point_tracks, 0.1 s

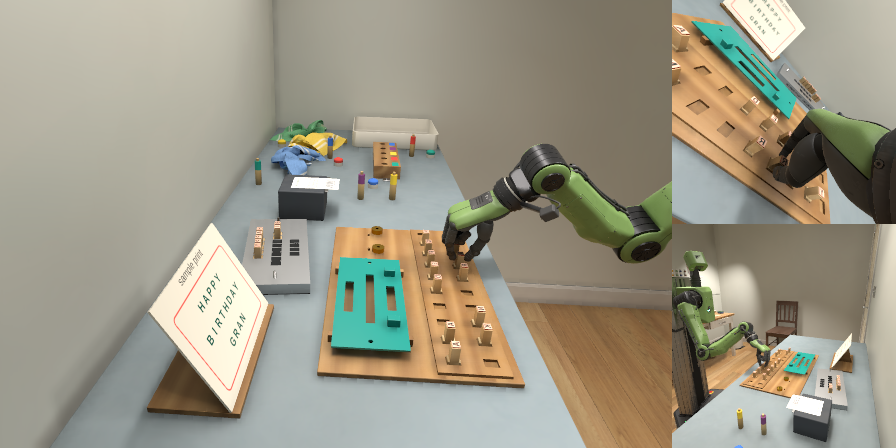R 242 60 924, -6 79 61, -100 -9 2, 5, tips 15 32 124, 16 60 126, 6 44 74, -10 40 66. Base. Camera 482, 3 -91 -42
0: (473.8, 203.2, 0.851)
1: (465.8, 254.3, 0.924)
2: (453.0, 253.1, 0.924)
3: (0.015, 0.032, 0.124)
4: (0.016, 0.060, 0.126)
5: (0.006, 0.044, 0.074)
6: (-0.010, 0.040, 0.066)
base: (0.000, 0.000, 0.000)

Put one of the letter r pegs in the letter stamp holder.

0: (473.8, 203.2, 0.851)
1: (464.5, 254.1, 0.924)
2: (454.2, 253.2, 0.924)
3: (0.015, 0.036, 0.124)
4: (0.017, 0.054, 0.126)
